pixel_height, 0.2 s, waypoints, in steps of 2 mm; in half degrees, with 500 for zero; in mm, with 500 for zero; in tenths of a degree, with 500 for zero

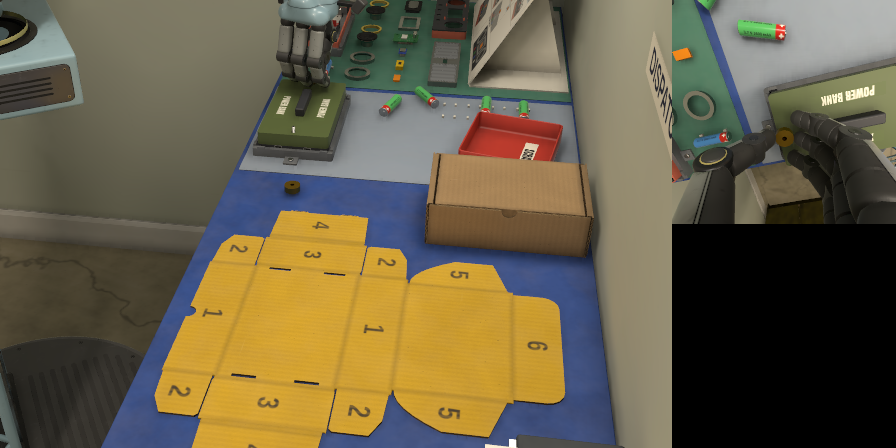R -43 719 1552, 0 100 0, -42 0 -91, 23, tips 0 -23 175, 30 17 177, 0 23 178, -30 16 177. Base. Camera 1610, 0 57 82, 100 0 0

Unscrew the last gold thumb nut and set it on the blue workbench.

R313069446500545500506t500496500i500504500m500503500r500503500 B500500500
